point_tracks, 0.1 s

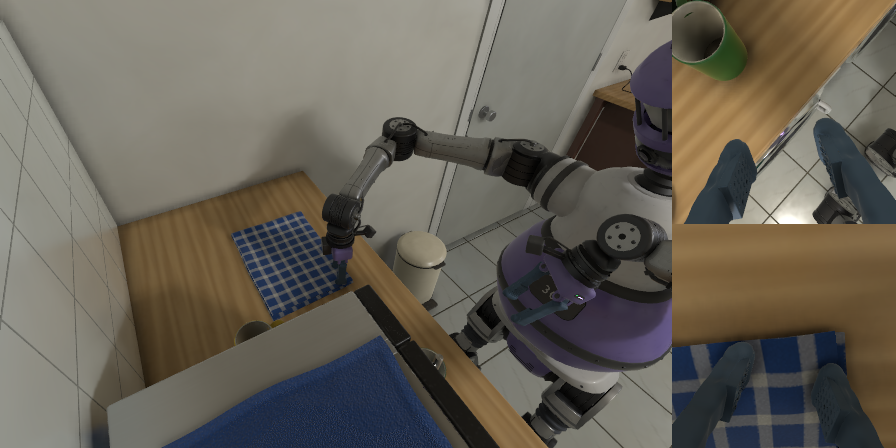R 8 125 932, -2 74 68, 17 67 -72, 40. L 338 150 650, -48 61 63, 9 -67 73, 40. Camera 744, 2 -73 -68
0: (339.3, 238.1, 0.851)
1: (336.2, 261.5, 0.954)
2: (340.2, 278.8, 0.910)
10: (575.8, 269.4, 0.575)
11: (512.3, 290.4, 0.672)
12: (521.7, 317.9, 0.628)

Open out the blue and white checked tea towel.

0: (344.7, 242.2, 0.845)
1: (341.1, 265.0, 0.949)
2: (345.4, 282.7, 0.905)
10: (575.4, 269.5, 0.575)
11: (512.0, 290.5, 0.672)
12: (521.4, 318.0, 0.628)
